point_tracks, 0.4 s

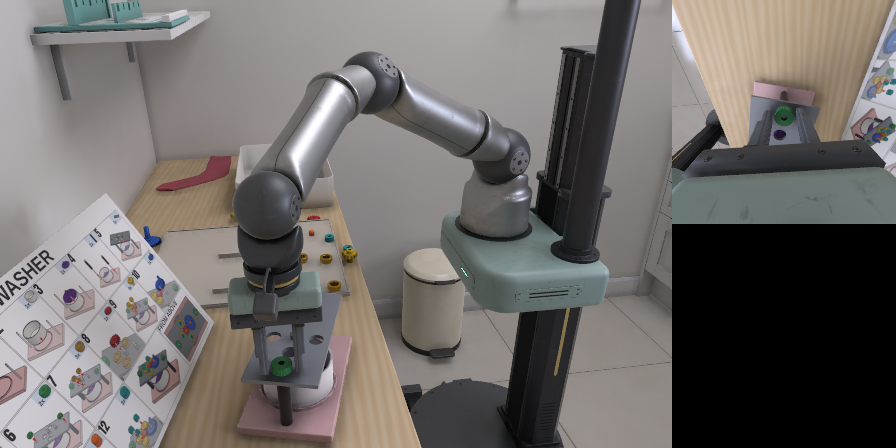R -72 181 679, 3 91 42, -99 7 -9, 34. Base. Camera 1372, -3 -91 -42
0: (273.3, 282.2, 0.628)
1: (301.0, 358.4, 0.681)
2: (259.8, 362.4, 0.677)
base: (0.000, 0.000, 0.000)

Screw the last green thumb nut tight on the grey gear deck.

0: (272.8, 282.4, 0.629)
1: (291.4, 348.5, 0.701)
2: (268.2, 373.0, 0.658)
